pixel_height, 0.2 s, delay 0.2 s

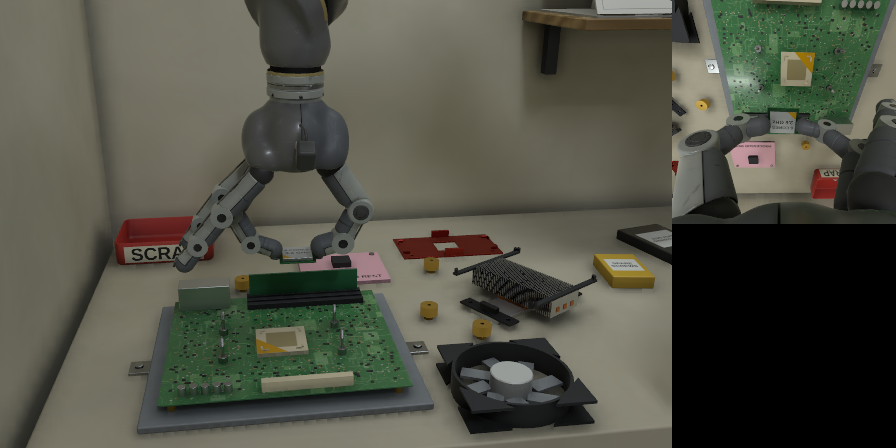R -46 297 726, -2 100 0, -99 -2 -11, 31, tips 0 -29 158, 30 119 162, 0 25 160, -30 119 161. Base. Camera 398, 0 34 94, 100 0 0

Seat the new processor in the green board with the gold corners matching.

R278298072500497500485t500502499i500500500m500495498r500499501 B500500500
